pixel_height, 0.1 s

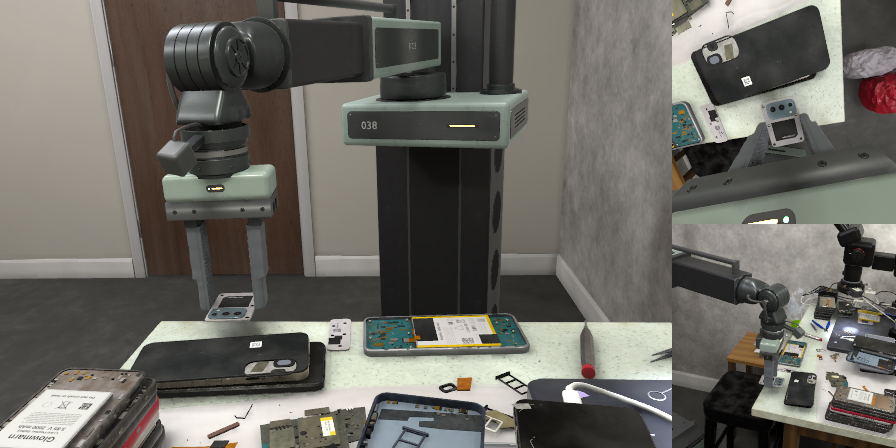R -129 260 591, 0 100 0, -100 0 5, 49. Camera 303, -2 29 96, 100 5 0

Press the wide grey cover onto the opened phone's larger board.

R275296043500500500492
